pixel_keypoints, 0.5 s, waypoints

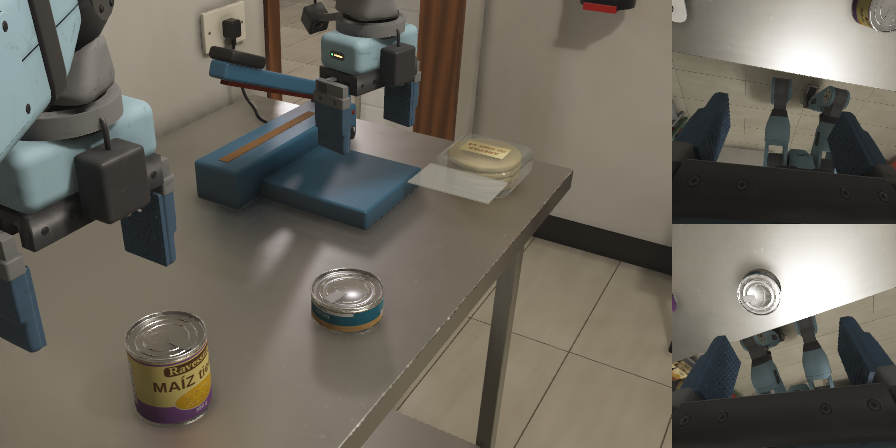R 34 -107 821, 0 87 49, 69 -35 63, 94. L -151 32 462, 0 87 49, 53 -41 74, 94. Camera 521, 0 -87 -49

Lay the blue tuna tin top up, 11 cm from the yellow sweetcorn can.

R520420522468582542563552499 L217295500
